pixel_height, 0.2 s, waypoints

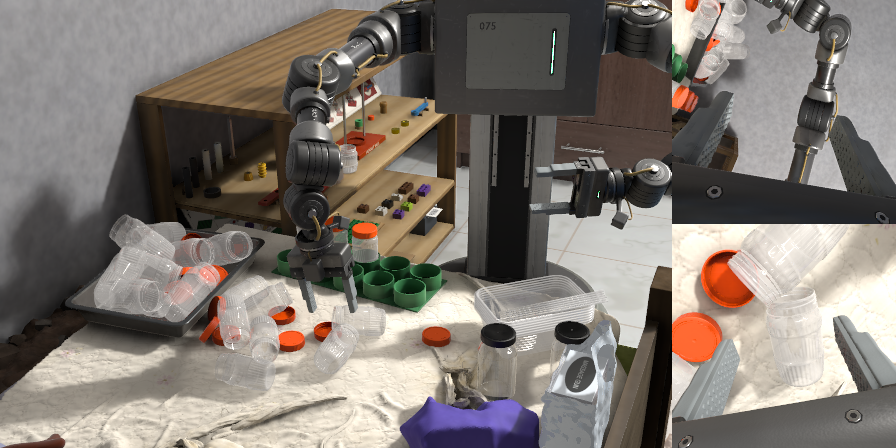R -47 823 1344, 17 98 -3, 92 -17 -36, 74. L 355 655 1453, -100 0 -6, 1 -97 -22, 76. Base. Camera 923, -2 44 90, 100 5 0

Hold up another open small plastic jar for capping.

R332309098500506500500 L538189268499500500500 B500500499
